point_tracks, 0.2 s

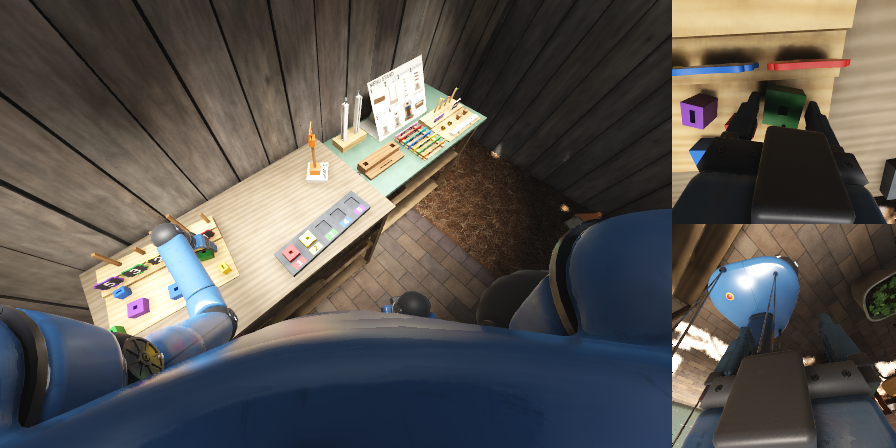R 186 306 736, 0 47 88, 99 -12 7, 94. L -509 107 867, -7 32 94, 94 -30 17, 66. Base. Camera 1648, 0 -48 -88
0: (401.1, 311.5, 0.630)
1: (374.5, 318.6, 0.732)
2: (408.3, 313.5, 0.740)
10: (186.0, 243.2, 0.754)
11: (214.9, 247.1, 0.874)
12: (191.8, 254.2, 0.860)
base: (0.000, 0.000, 0.000)

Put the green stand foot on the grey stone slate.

0: (401.0, 311.5, 0.630)
1: (374.5, 318.6, 0.732)
2: (408.3, 313.4, 0.740)
10: (186.0, 243.2, 0.754)
11: (211.7, 248.1, 0.872)
12: (195.0, 253.2, 0.862)
